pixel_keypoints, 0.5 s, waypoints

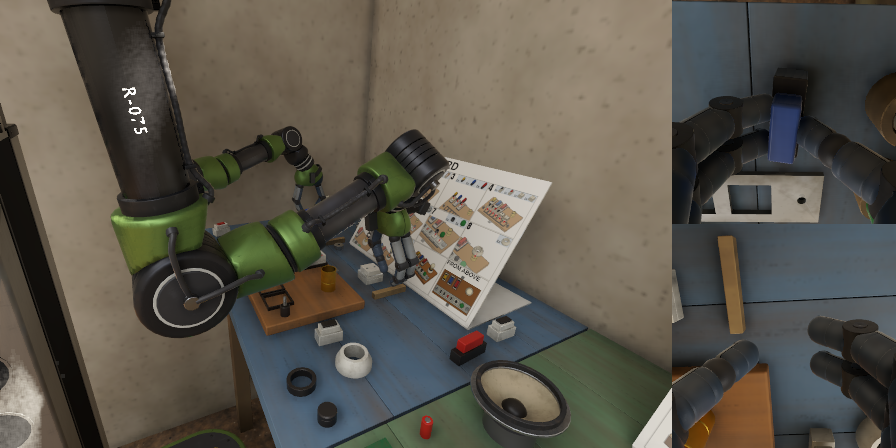R 105 89 660, 11 90 42, 49 32 -81, 29, tips 0 -23 145, 12 22 146, -12 23 147. L -88 -42 1115, -3 93 36, 92 -11 36, 9, tips 0 14 144, 12 -13 146, -12 -13 146. Base. Camera 1226, 3 -93 -36

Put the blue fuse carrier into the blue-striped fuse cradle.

R636551294621629331649657313t500500500i500500500m500500500 L472425500475478498470480501t500474486i500523489m500523489 B500500500
